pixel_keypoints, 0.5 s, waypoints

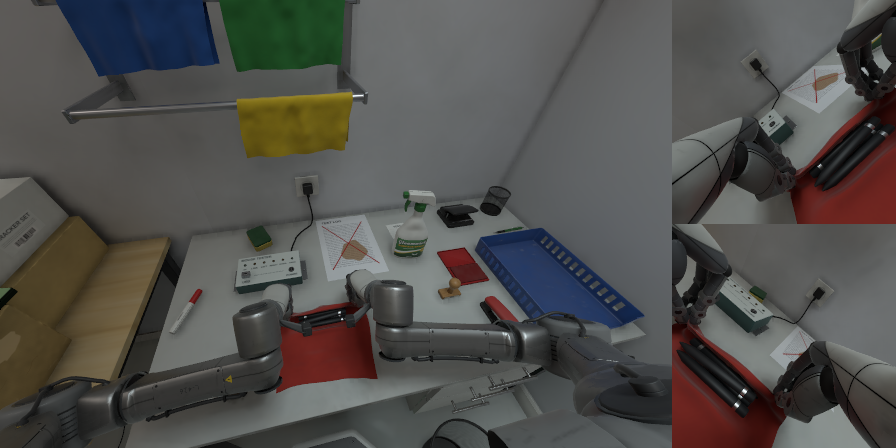R 54 216 696, -3 67 74, -33 -70 63, 0, tips 19 51 131, 24 60 135, 6 58 134, -11 54 132. L -133 241 668, 0 67 74, 6 74 -67, 0, tips 17 -42 135, 24 -54 135, 7 -52 135, -11 -52 132. Base. Head -11 43. Camera 1412, 0 -73 -68

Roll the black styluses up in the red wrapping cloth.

R528601453522631468520621467t501518490i498485493m500494497r500500500 L443623450451652468451640466t504469486i497518492m499508496r500500500 B501500500
